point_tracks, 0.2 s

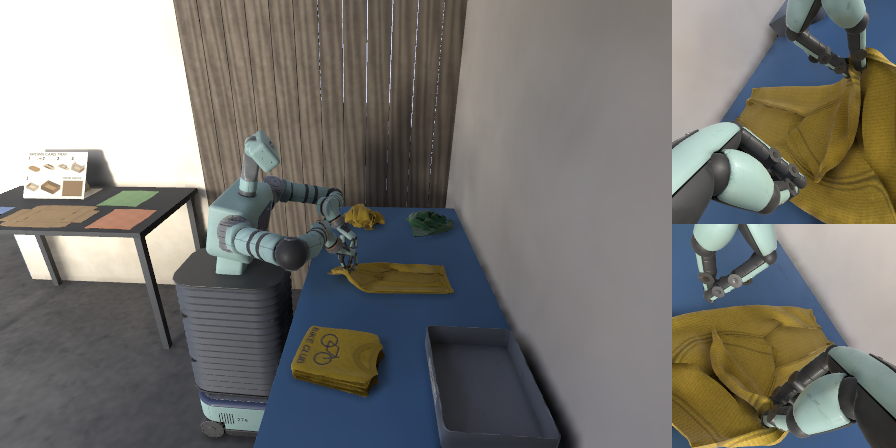R 43 169 1443, 2 91 42, 95 -14 26, 0, tips 13 32 105, 19 43 106, 3 45 105. L 51 113 1565, 2 91 42, -89 -17 42, 0, tips 11 -40 102, 20 -39 105, 3 -41 105. Base. Camera 848, -2 -91 -42
0: (346.3, 239.7, 1.392)
1: (344.0, 268.6, 1.440)
2: (349.1, 267.7, 1.445)
3: (0.013, 0.032, 0.105)
4: (0.019, 0.043, 0.106)
5: (0.003, 0.045, 0.105)
10: (347.2, 224.0, 1.515)
11: (345.3, 250.3, 1.570)
12: (349.8, 251.3, 1.561)
13: (0.011, -0.040, 0.102)
14: (0.020, -0.039, 0.105)
15: (0.003, -0.041, 0.105)
base: (0.000, 0.000, 0.000)

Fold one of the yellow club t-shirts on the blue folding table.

0: (346.3, 239.8, 1.392)
1: (343.9, 268.7, 1.440)
2: (349.1, 267.8, 1.446)
3: (0.018, 0.071, 0.082)
4: (0.014, 0.015, 0.089)
5: (0.004, 0.031, 0.098)
10: (347.2, 224.1, 1.515)
11: (345.3, 250.4, 1.570)
12: (349.8, 251.4, 1.561)
13: (0.011, -0.037, 0.102)
14: (0.020, -0.041, 0.106)
15: (0.002, -0.043, 0.106)
